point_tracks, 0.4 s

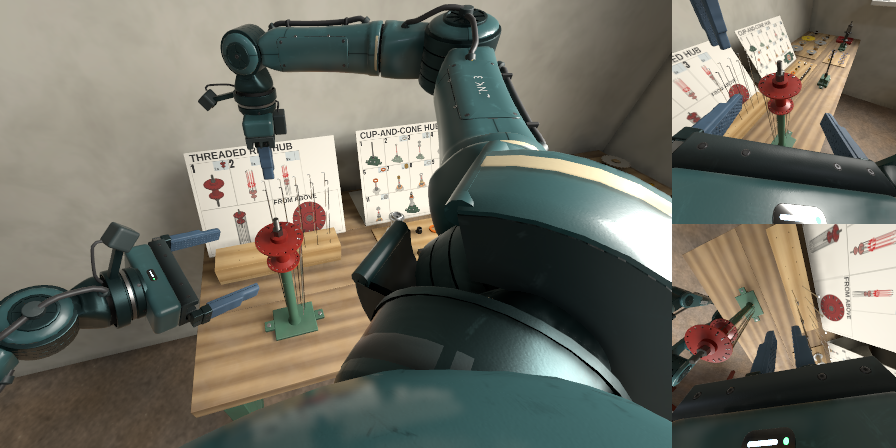R -136 -111 581, -1 73 68, -15 -67 72, 22. L -163 58 443, 67 -20 72, 63 66 -40, 110. Base. Head -55 43. Camera 659, 0 -73 -68
0: (256.9, 107.9, 0.500)
1: (267.4, 173.6, 0.566)
2: (267.7, 162.4, 0.597)
10: (138.2, 289.8, 0.357)
11: (250.5, 293.2, 0.417)
12: (209.3, 232.5, 0.469)
base: (0.000, 0.000, 0.000)
head: (-0.965, 0.750)

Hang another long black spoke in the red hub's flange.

0: (255.8, 126.5, 0.552)
1: (267.0, 184.4, 0.619)
2: (265.2, 173.7, 0.649)
10: (138.2, 289.8, 0.357)
11: (250.5, 293.3, 0.417)
12: (209.3, 232.5, 0.469)
head: (-0.964, 0.750)
